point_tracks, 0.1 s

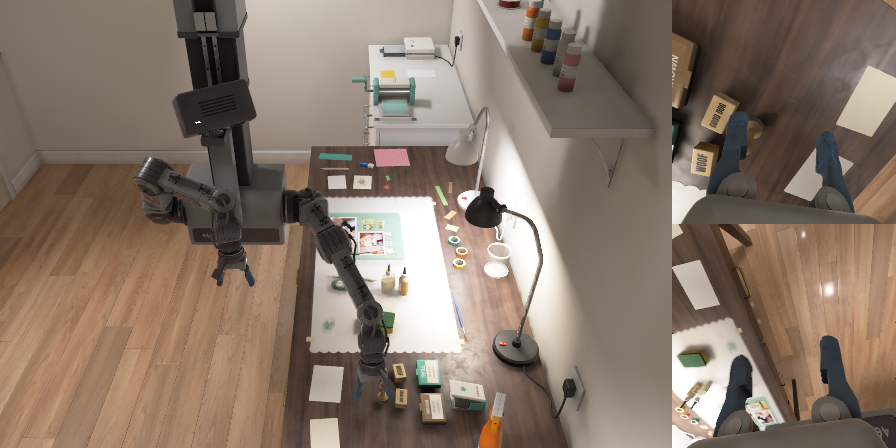R -276 157 1666, 1 80 61, -100 0 2, 72. L 99 456 1626, 4 89 46, -99 11 -13, 72. Base. Camera 2180, -1 -80 -61
0: (229.5, 246.5, 1.593)
1: (251.3, 280.3, 1.665)
2: (218.0, 280.2, 1.667)
10: (371.2, 357.7, 1.571)
11: (355.0, 395.4, 1.620)
12: (388.5, 390.4, 1.632)
base: (0.000, 0.000, 0.000)

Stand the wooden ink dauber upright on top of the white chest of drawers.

10: (376.1, 348.3, 1.589)
11: (359.9, 385.9, 1.638)
12: (393.1, 381.0, 1.650)
